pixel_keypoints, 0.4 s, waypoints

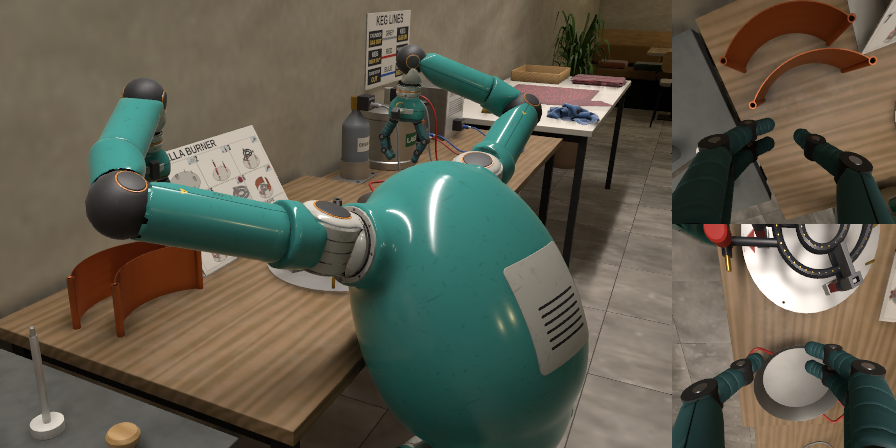R 168 -174 1677, -5 94 35, -91 -19 38, 45, tips 0 -32 146, 12 31 146, -12 31 147. L -350 -1 1233, -10 91 41, 77 -19 60, 20, tips 0 19 146, 12 -18 147, -12 -18 146. Base. Camera 650, 1 -94 -34

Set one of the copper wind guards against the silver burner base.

R570325500579399499551393501t500500500i500500500m500501500 L295418528313499533289501546t500500499i500500500m500500500 B500500500
